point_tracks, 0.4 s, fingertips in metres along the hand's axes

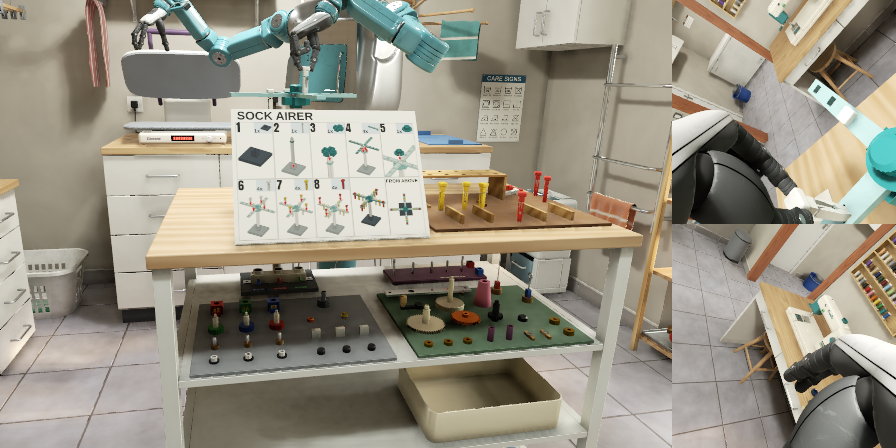R -656 -633 1824, -2 96 27, -59 21 -78, 96, tips 15 -12 123, 21 106 124, 4 106 125. L -81 -419 1347, 4 100 6, 91 -6 41, 7, tips 16 -31 124, 16 -61 126, 6 -45 63. Base. Camera 1208, 2 -96 -27
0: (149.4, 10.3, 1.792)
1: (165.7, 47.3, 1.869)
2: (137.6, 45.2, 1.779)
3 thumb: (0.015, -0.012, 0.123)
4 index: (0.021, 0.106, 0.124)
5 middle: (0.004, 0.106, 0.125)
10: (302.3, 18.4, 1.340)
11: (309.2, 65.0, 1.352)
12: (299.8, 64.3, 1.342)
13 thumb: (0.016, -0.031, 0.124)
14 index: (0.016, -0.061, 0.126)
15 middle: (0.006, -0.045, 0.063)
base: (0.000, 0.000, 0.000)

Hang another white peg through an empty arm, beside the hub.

0: (149.5, 10.2, 1.792)
1: (165.8, 47.2, 1.870)
2: (137.6, 45.1, 1.779)
10: (302.3, 19.8, 1.341)
11: (307.9, 66.3, 1.352)
12: (300.8, 65.8, 1.343)
13 thumb: (0.017, -0.042, 0.121)
14 index: (0.017, -0.051, 0.122)
